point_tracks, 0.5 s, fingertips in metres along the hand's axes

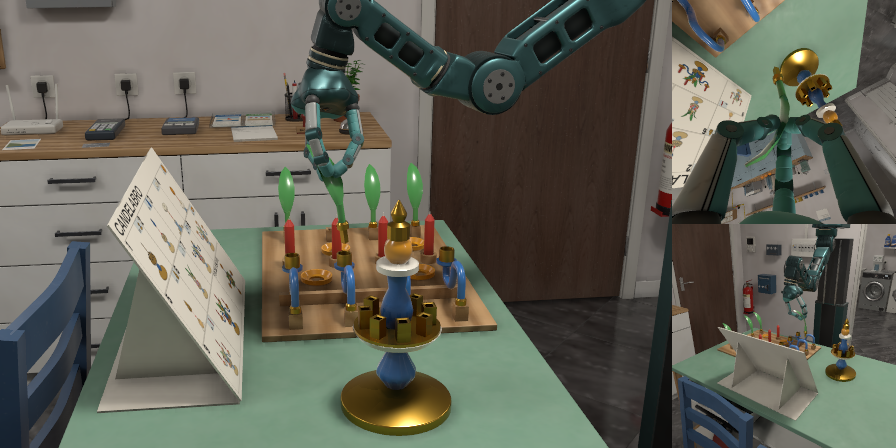R -8 -80 1123, 8 97 -24, 53 -24 -81, 3, tips 0 -14 152, 7 4 150, -6 4 150. Base. Camera 571, -1 -95 -32
0: (323.3, 91.7, 1.151)
1: (325.2, 170.3, 1.132)
2: (333.4, 165.6, 1.113)
3 thumb: (0.000, -0.014, 0.152)
4 index: (0.007, 0.004, 0.150)
5 middle: (-0.006, 0.004, 0.150)
base: (0.000, 0.000, 0.000)

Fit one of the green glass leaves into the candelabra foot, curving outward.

0: (350.7, 108.6, 1.048)
1: (351.2, 195.9, 1.028)
2: (368.5, 188.3, 1.003)
3 thumb: (0.000, 0.014, 0.134)
4 index: (-0.011, -0.015, 0.134)
5 middle: (0.011, -0.014, 0.135)
